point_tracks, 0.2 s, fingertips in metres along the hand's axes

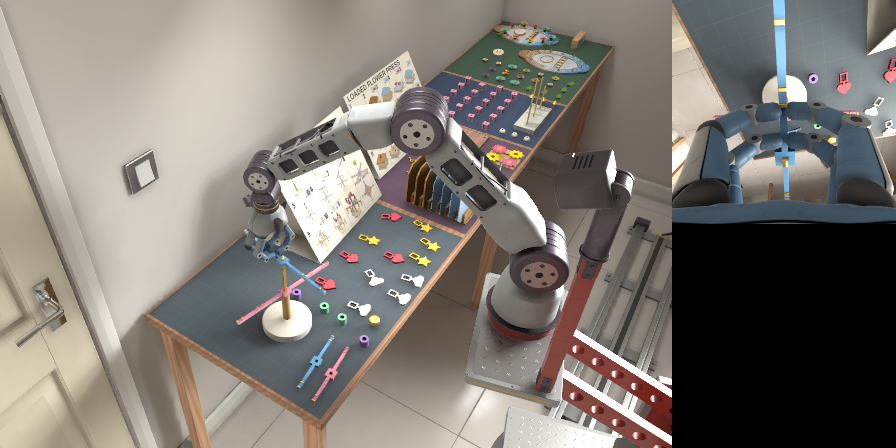R -165 74 1526, 0 76 64, 73 -44 53, 3, tips 18 -10 130, 18 9 130, -18 10 128, -18 -10 129. Base. Camera 2047, 0 -76 -64
0: (266.5, 215.7, 1.449)
1: (266.2, 254.5, 1.520)
2: (273.3, 250.3, 1.532)
3 thumb: (0.018, -0.010, 0.130)
4 index: (0.018, 0.009, 0.130)
5 middle: (-0.018, 0.010, 0.128)
6 ring: (-0.018, -0.010, 0.129)
base: (0.000, 0.000, 0.000)

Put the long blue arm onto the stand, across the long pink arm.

0: (267.0, 221.3, 1.460)
1: (267.1, 259.3, 1.532)
2: (273.3, 255.6, 1.543)
3 thumb: (0.018, -0.004, 0.126)
4 index: (0.018, -0.002, 0.123)
5 middle: (-0.018, 0.002, 0.124)
6 ring: (-0.018, -0.002, 0.124)
